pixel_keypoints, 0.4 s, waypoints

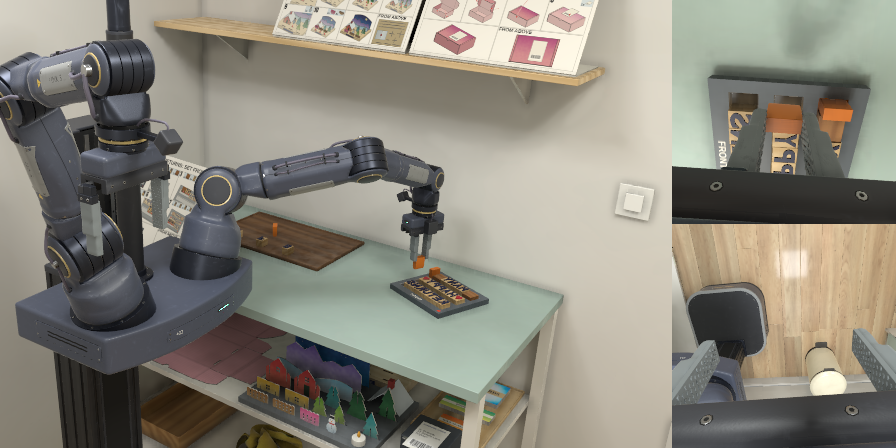R -283 11 1024, -5 93 36, -51 29 -81, 110. L 228 85 2046, -6 93 36, 84 -15 51, 28. Base. Camera 892, 5 -93 -36

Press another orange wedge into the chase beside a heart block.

R289384500 L588490500590550499579553501 B500500500
